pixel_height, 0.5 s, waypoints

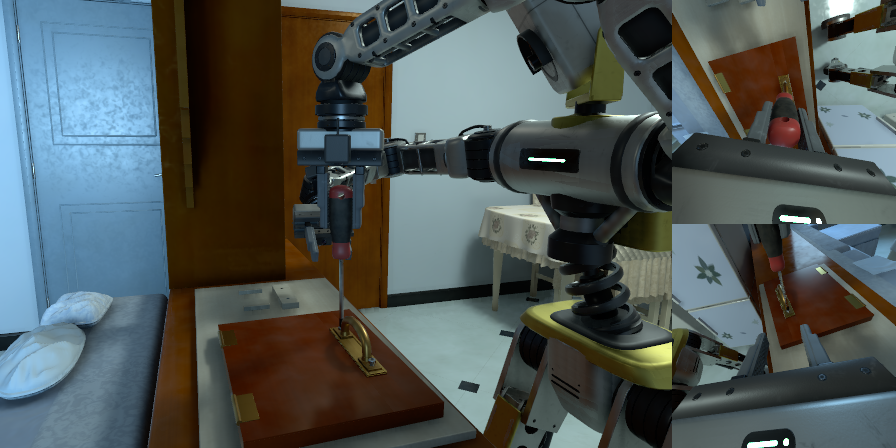R -8 184 763, 16 41 -90, -98 0 -17, 45. L 7 104 625, 0 100 -1, 99 0 -14, 33. Base. Camera 298, 0 17 98, 100 0 0

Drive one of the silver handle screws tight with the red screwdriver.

R330251114 L341219192500633499467 B500500500
